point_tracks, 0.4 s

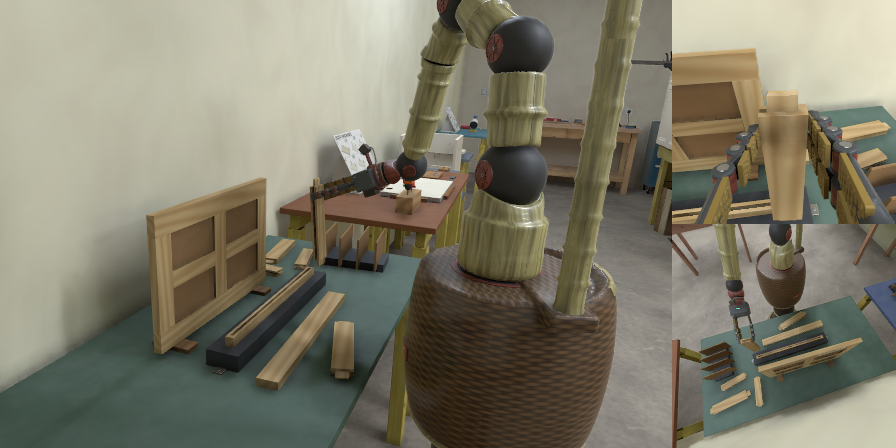R -38 -88 1479, -86 24 46, 41 -23 88, 49. Base. Camera 627, 4 -96 -28
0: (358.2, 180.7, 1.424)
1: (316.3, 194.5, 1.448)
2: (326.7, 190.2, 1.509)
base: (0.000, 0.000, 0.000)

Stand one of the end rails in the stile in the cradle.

0: (353.4, 186.7, 1.439)
1: (311.0, 197.0, 1.456)
2: (318.5, 192.9, 1.511)
